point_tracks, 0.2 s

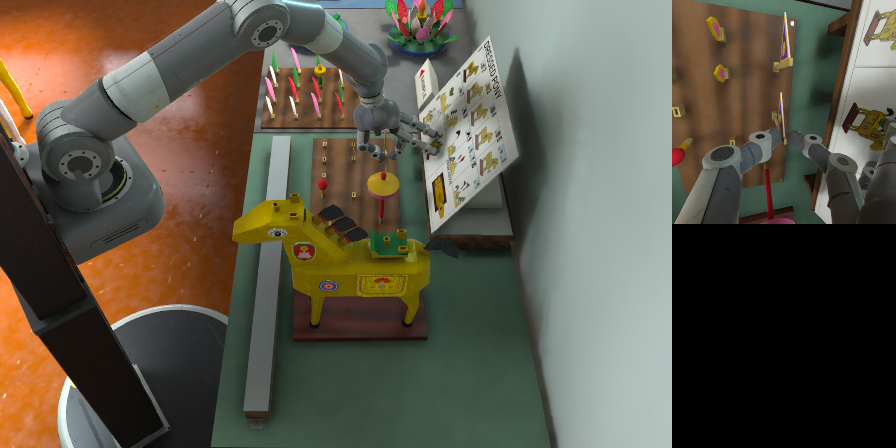R 129 -180 1640, 24 63 74, 97 -15 -19, 8, tips 0 -16 176, 30 124 157, 0 15 178, -30 121 160. Base. Camera 1266, -1 -63 -78
0: (376.6, 117.2, 1.551)
1: (380.0, 153.5, 1.642)
2: (390.7, 151.7, 1.637)
3: (0.000, -0.016, 0.176)
4: (0.030, 0.124, 0.157)
5: (0.000, 0.015, 0.178)
6: (-0.030, 0.121, 0.160)
base: (0.000, 0.000, 0.000)

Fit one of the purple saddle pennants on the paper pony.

0: (376.5, 117.2, 1.551)
1: (381.5, 153.2, 1.642)
2: (389.2, 151.9, 1.638)
3: (0.000, -0.010, 0.176)
5: (0.000, 0.010, 0.178)
6: (-0.030, 0.125, 0.156)
